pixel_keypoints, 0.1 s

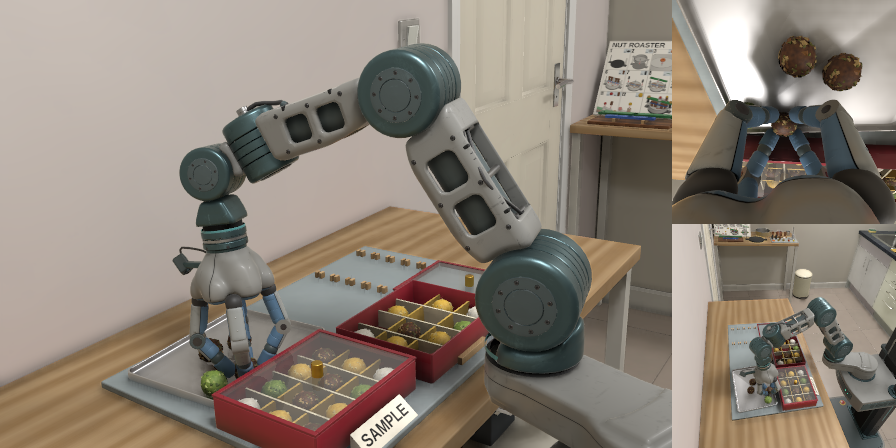R -123 187 1011, 14 98 16, 98 -15 10, 27, tips 0 -22 157, 23 0 157, 0 24 157, -23 0 157. Base. Camera 520, -5 -95 -30

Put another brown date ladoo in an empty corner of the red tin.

R395571498397702499420696498t500506498i490500496m500490497r510500496 B500500500
